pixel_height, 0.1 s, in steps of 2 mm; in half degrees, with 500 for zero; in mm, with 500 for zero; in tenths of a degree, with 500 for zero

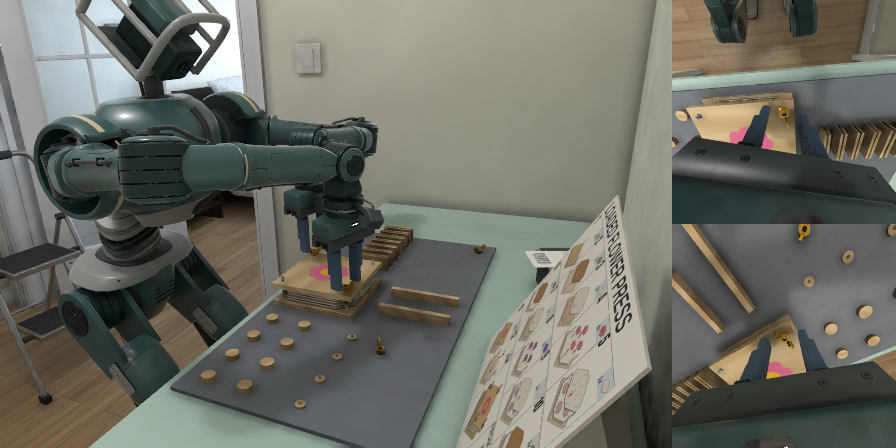R 3 391 816, 0 100 0, -68 0 -73, 39. L -61 389 989, 0 100 0, 68 0 73, 39. Base. Camera 1232, -1 33 94, 100 4 0

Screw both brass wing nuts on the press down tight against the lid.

R345278421500500500487 L313242422500501500487
